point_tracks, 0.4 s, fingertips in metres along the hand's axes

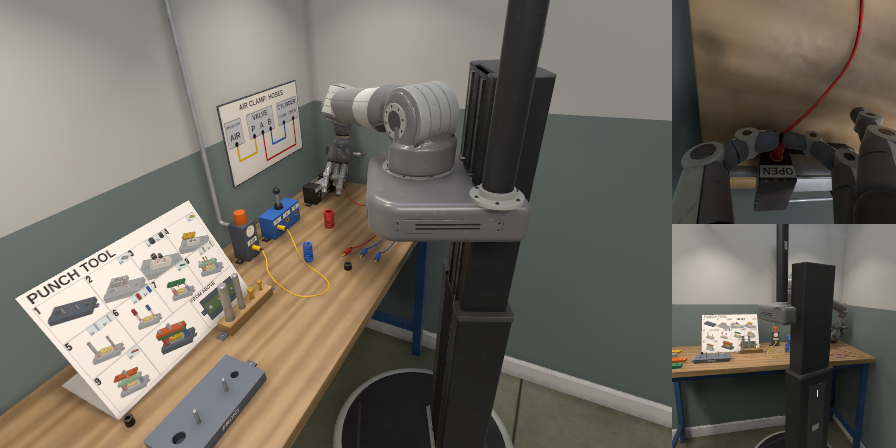R 14 -163 1600, -5 92 39, -33 35 -88, 3, tips 0 -19 157, 30 95 176, 0 8 161, -30 94 176. Base. Camera 693, -6 -87 -50
0: (339.9, 155.1, 1.554)
1: (339.2, 183.0, 1.610)
2: (337.4, 184.4, 1.590)
3 thumb: (0.000, -0.019, 0.157)
4 index: (0.030, 0.095, 0.176)
5 middle: (0.000, 0.008, 0.161)
6 ring: (-0.030, 0.094, 0.176)
base: (0.000, 0.000, 0.000)

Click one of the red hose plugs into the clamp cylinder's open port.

0: (335.6, 155.1, 1.554)
1: (334.6, 183.1, 1.609)
2: (333.1, 184.4, 1.592)
3 thumb: (0.000, 0.003, 0.144)
5 middle: (0.000, -0.027, 0.132)
